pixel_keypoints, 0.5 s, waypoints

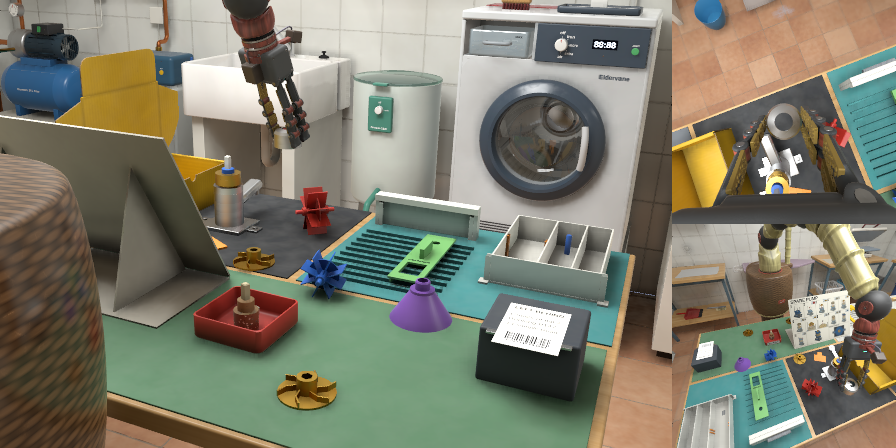R -98 -184 1439, 22 79 57, 73 26 -63, 54. Base. Camera 491, 2 -94 -34

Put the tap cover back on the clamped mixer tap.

R380267438385350440410358446
